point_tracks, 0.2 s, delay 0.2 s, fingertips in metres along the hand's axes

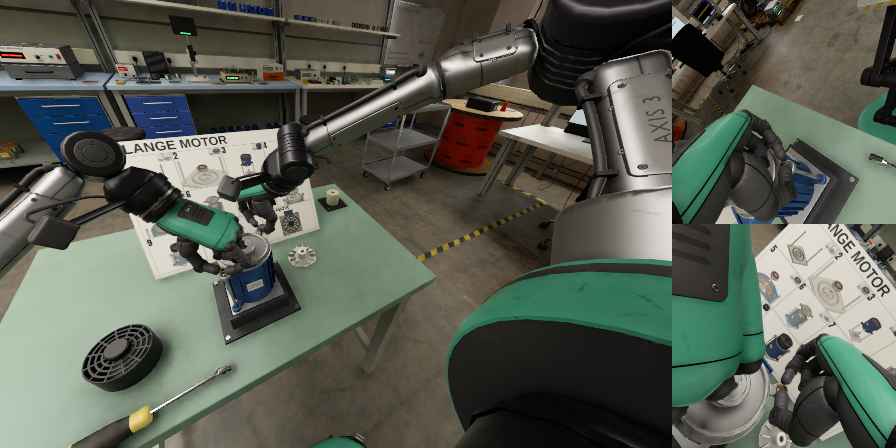R -165 10 485, -7 77 63, -80 -42 43, 3, tips 18 33 106, 19 57 108, 7 45 63, -11 43 56, -22 42 51. L -193 85 387, -8 77 63, -100 -2 -10, 1, tips 17 -35 107, 19 -58 108, 7 -45 63, -10 -43 56, -22 -41 51. Base. Head -33 32. Camera 491, 8 -77 -63
0: (249.2, 177.4, 0.410)
1: (262.1, 229.7, 0.481)
2: (255.3, 225.2, 0.490)
3 thumb: (0.018, 0.033, 0.106)
4 index: (0.019, 0.057, 0.108)
5 middle: (0.007, 0.045, 0.063)
6 ring: (-0.011, 0.043, 0.056)
7 little: (-0.022, 0.042, 0.051)
10: (202.6, 217.6, 0.311)
11: (216.9, 272.1, 0.386)
12: (229.9, 272.1, 0.388)
13 thumb: (0.017, -0.035, 0.107)
14 index: (0.019, -0.058, 0.108)
15 middle: (0.007, -0.045, 0.063)
16 ring: (-0.010, -0.043, 0.056)
17 little: (-0.022, -0.041, 0.051)
base: (0.000, 0.000, 0.000)
head: (-0.584, 0.565)

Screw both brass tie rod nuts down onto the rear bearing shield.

0: (249.2, 178.3, 0.411)
1: (264.2, 229.1, 0.485)
2: (252.8, 227.4, 0.487)
3 thumb: (0.017, 0.033, 0.107)
4 index: (0.018, 0.062, 0.108)
5 middle: (0.007, 0.045, 0.069)
6 ring: (-0.011, 0.042, 0.059)
7 little: (-0.022, 0.041, 0.054)
10: (202.2, 217.9, 0.311)
11: (215.2, 274.7, 0.383)
12: (230.3, 269.1, 0.394)
13 thumb: (0.017, -0.032, 0.107)
14 index: (0.018, -0.061, 0.108)
15 middle: (0.007, -0.042, 0.071)
16 ring: (-0.010, -0.042, 0.060)
17 little: (-0.022, -0.040, 0.054)
